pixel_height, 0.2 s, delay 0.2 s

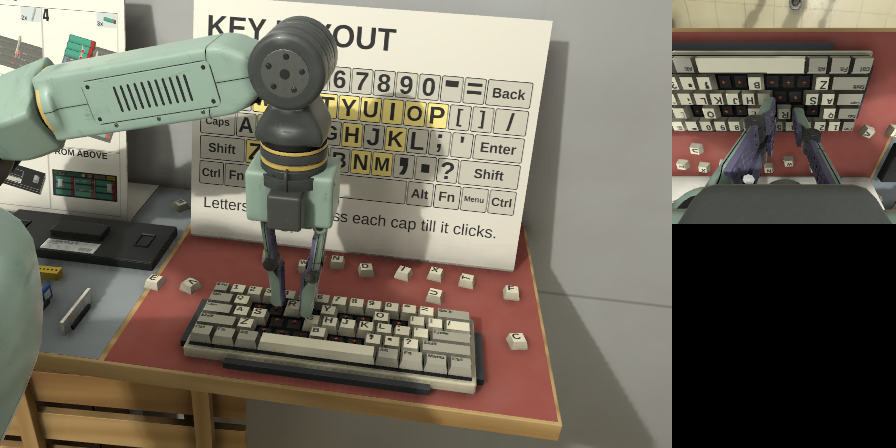R -29 424 586, 0 100 0, -99 0 15, 20. Camera 474, 2 50 86, 100 -4 0

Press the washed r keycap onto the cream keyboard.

R293288050500500500480
